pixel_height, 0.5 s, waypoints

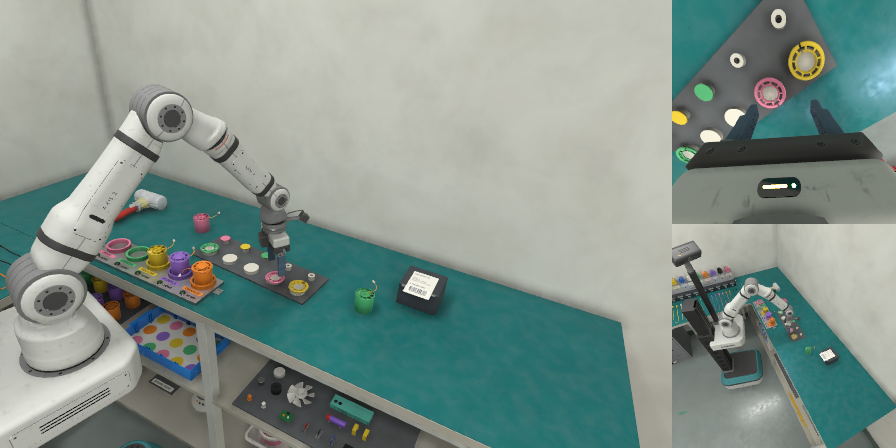R -125 715 1026, 4 100 2, 45 0 -89, 75. Base. Camera 807, 3 48 87, 100 -7 0

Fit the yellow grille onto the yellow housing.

R297275063497499505500 B500500500
